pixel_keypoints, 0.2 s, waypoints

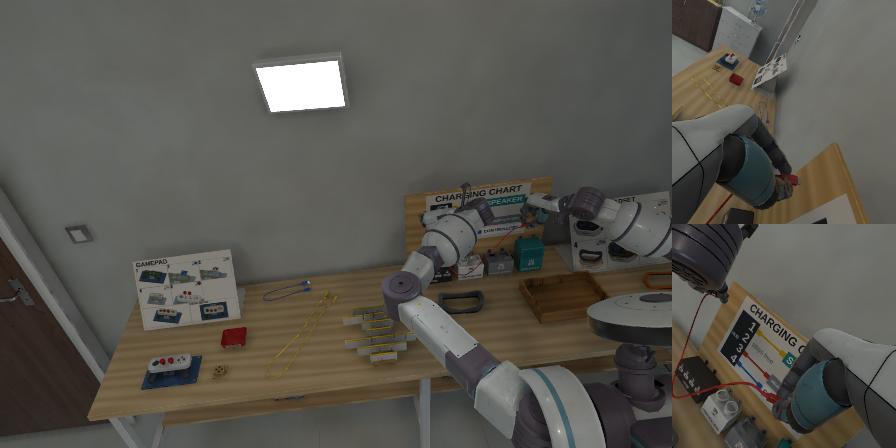R 694 -8 1631, -6 59 80, -48 -72 50, 0, tips 23 47 153, 25 69 155, 9 56 79. L 352 -34 1741, -9 -9 99, 93 -37 5, 0, tips 18 -45 153, 25 -71 156, 9 -56 79. Base. Camera 2186, -12 -81 -57

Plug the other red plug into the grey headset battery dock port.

R702464500691498500687492500t504514495i502488496m500500500 L599489501592484501587487501t505482494i502518494m500500500 B499493498
